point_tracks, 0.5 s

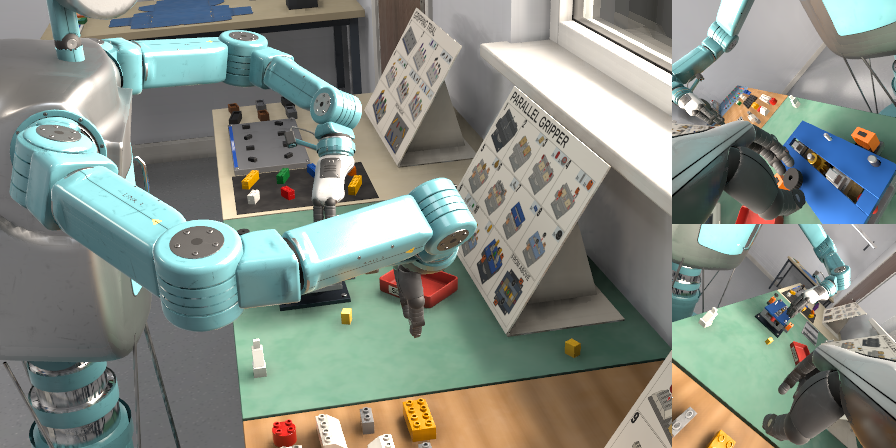R 101 126 1225, 6 90 42, -13 -41 90, 18, tips 15 24 124, 15 70 126, 6 43 74. L -11 24 1553, 7 92 38, 9 -39 92, 30, tips 15 -24 124, 24 -69 125, 7 -69 125. Base. Camera 773, -6 -90 -42
0: (408.2, 236.5, 1.174)
1: (413.6, 324.3, 1.208)
2: (407.7, 309.9, 1.242)
3: (0.015, 0.024, 0.124)
4: (0.015, 0.070, 0.126)
5: (0.006, 0.043, 0.074)
10: (323.2, 170.2, 1.507)
11: (329.7, 231.1, 1.576)
12: (326.9, 243.0, 1.530)
13: (0.015, -0.024, 0.124)
14: (0.024, -0.069, 0.125)
15: (0.007, -0.069, 0.125)
base: (0.000, 0.000, 0.000)

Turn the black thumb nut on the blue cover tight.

0: (408.2, 237.0, 1.175)
1: (413.5, 324.8, 1.208)
2: (407.7, 310.4, 1.242)
3: (0.015, 0.023, 0.124)
5: (0.006, 0.044, 0.074)
10: (319.6, 170.7, 1.505)
11: (319.0, 232.8, 1.572)
12: (335.2, 241.3, 1.533)
14: (0.024, -0.068, 0.125)
